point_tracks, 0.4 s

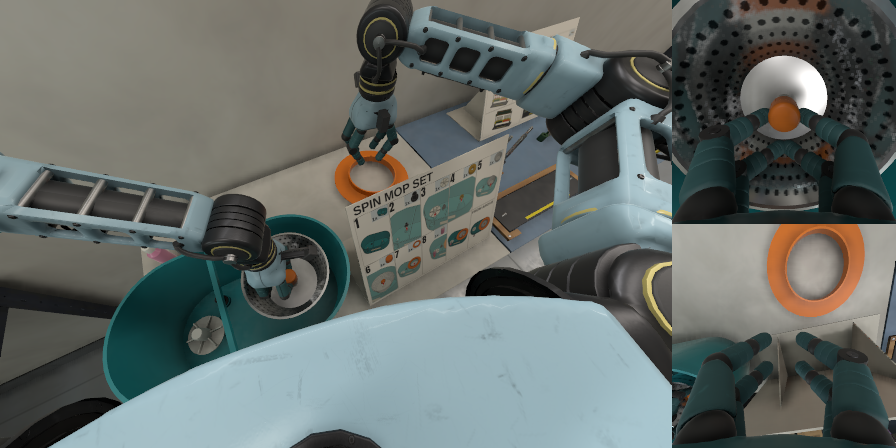R 70 -161 497, 2 47 88, 96 -26 12, 24, tips 18 -20 131, 19 20 131, -19 21 131, -19 -21 132. L -120 114 474, 2 49 87, 13 87 -49, 24, tips 19 20 130, 19 -20 130, -19 -4 125, -19 5 126. Base. Camera 612, 0 -48 -88
0: (373.9, 98.3, 0.391)
1: (357.0, 152.6, 0.494)
2: (375.7, 148.2, 0.499)
3: (0.018, -0.020, 0.131)
4: (0.019, 0.020, 0.131)
5: (-0.019, 0.021, 0.131)
6: (-0.019, -0.021, 0.132)
10: (260.8, 256.5, 0.369)
11: (278.5, 287.1, 0.463)
12: (278.4, 266.8, 0.485)
13: (0.019, 0.020, 0.130)
14: (0.019, -0.020, 0.130)
15: (-0.019, -0.004, 0.125)
16: (-0.019, 0.005, 0.126)
base: (0.000, 0.000, 0.000)

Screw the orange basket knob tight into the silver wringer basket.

0: (373.7, 98.3, 0.391)
1: (356.9, 152.6, 0.494)
2: (375.6, 148.2, 0.499)
5: (-0.019, 0.020, 0.132)
6: (-0.019, -0.020, 0.132)
10: (262.2, 252.4, 0.374)
11: (276.9, 280.0, 0.471)
12: (281.2, 266.9, 0.485)
13: (0.019, -0.014, 0.110)
14: (0.019, 0.028, 0.093)
15: (-0.019, 0.027, 0.099)
16: (-0.019, -0.027, 0.099)
